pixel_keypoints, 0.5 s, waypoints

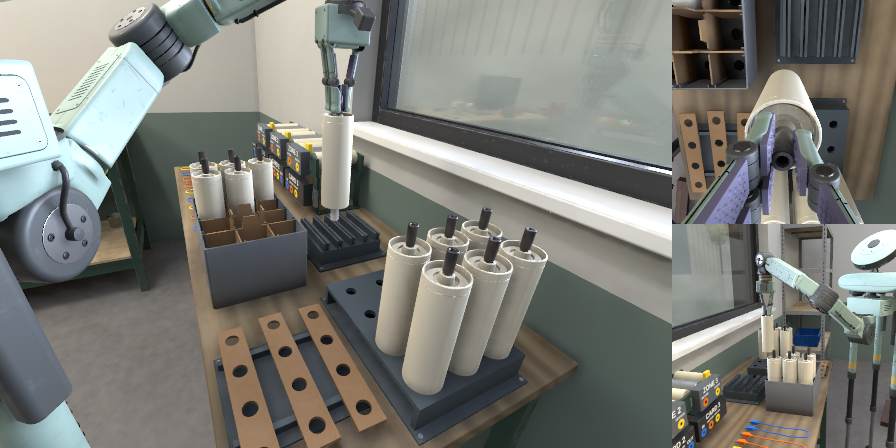R 6 -229 592, -4 89 44, 89 -16 42, 13. Base. Camera 403, 5 -90 -44

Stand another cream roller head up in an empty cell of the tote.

R427202629425302624434302614 B500500500
